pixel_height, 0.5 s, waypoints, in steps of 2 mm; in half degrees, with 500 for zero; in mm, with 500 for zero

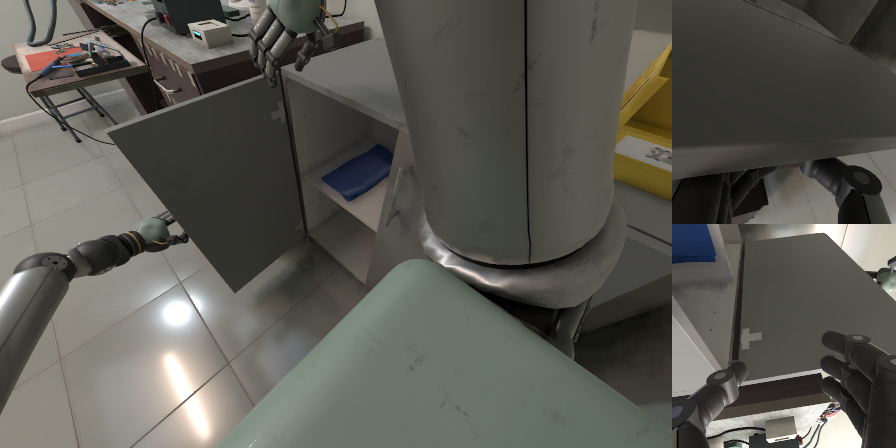R -101 172 539, -43 87 26, -66 -11 -74, 64, tips 0 -42 145, 23 41 146, 0 40 147, -23 41 146. L -431 555 461, 39 44 81, -2 88 -47, 6, tips 0 13 145, 23 -11 146, 0 -11 146, -23 -11 146. Camera 1032, 0 78 63, 100 0 0

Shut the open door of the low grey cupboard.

R283065430500500500544t500477500i500522500m500523500r500522500 L207234239498506501500t500500500i500500500m500500500r500500500
